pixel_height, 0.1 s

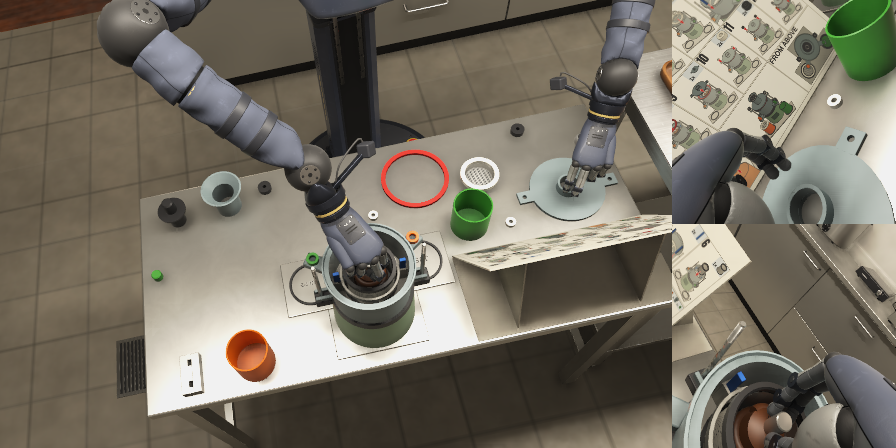R -33 946 426, 2 100 -5, 64 -5 -77, 12, tips 15 33 124, 25 60 126, 7 59 125, -10 43 56, -22 41 51. L 406 1114 695, 0 100 0, 33 0 94, 64, tips 15 -8 125, 24 -86 126, 6 -86 125, -10 -40 66, -22 -39 60. Base. Camera 1178, -8 88 47, 100 9 0

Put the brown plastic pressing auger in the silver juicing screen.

R368263232500500500506t500497500i500504500m500505500r500500500l500500500 L573173064500500500501t500500500i500500500m500500500r500500500l500500500 B500500500
